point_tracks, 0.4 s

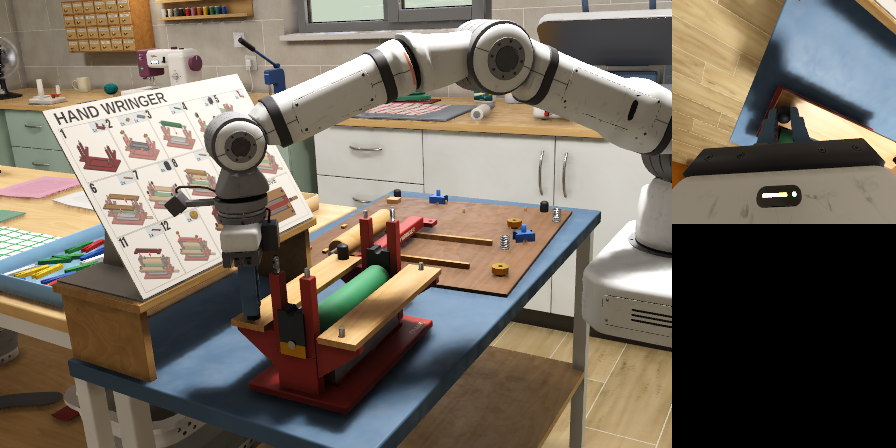R -116 108 1002, 6 95 30, 0 -30 95, 18. Base. Camera 528, -6 -95 -30
0: (242.0, 218.0, 0.965)
1: (249.0, 307.2, 0.984)
2: (252.0, 296.1, 1.019)
base: (0.000, 0.000, 0.000)

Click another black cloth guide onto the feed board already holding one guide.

0: (242.9, 226.9, 0.969)
1: (250.6, 313.0, 0.996)
2: (252.2, 306.9, 1.015)
